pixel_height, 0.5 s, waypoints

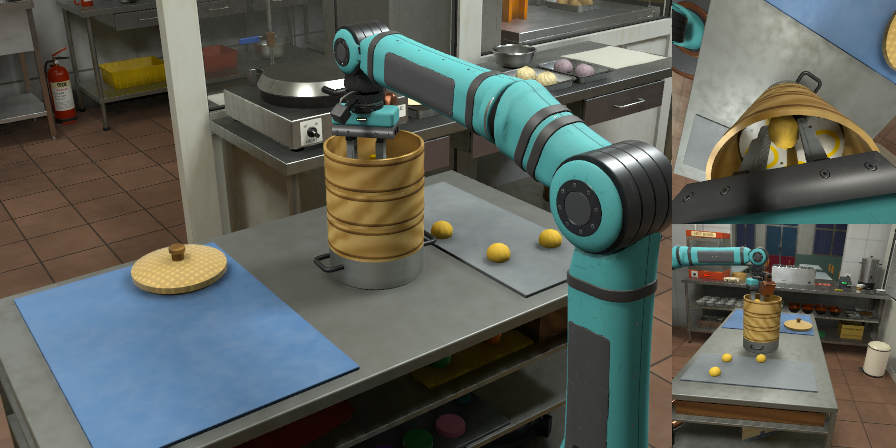R 34 517 1348, 0 100 0, -95 0 30, 38. Base. Camera 736, -2 42 91, 100 4 0

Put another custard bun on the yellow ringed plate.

R366168225500500500516
